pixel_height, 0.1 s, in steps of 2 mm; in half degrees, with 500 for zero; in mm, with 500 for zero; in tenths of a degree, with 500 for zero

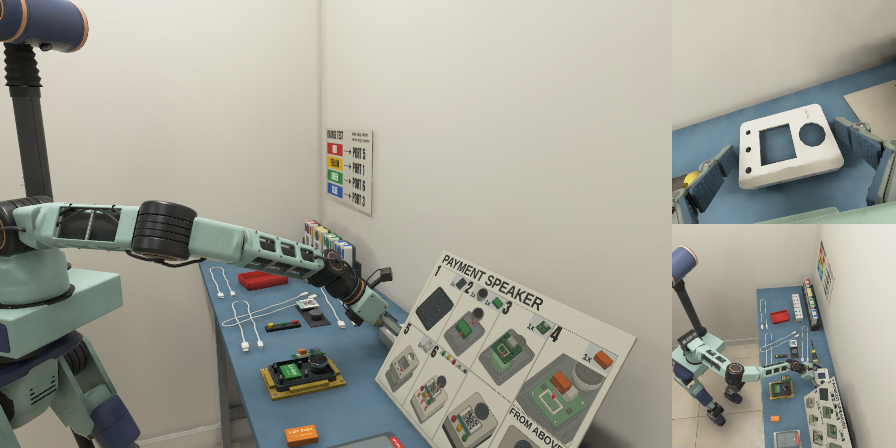R 169 505 1030, 69 68 23, 31 1 -95, 138. Base. Camera 1348, 0 22 98, 100 0 0

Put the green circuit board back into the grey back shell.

R407330430
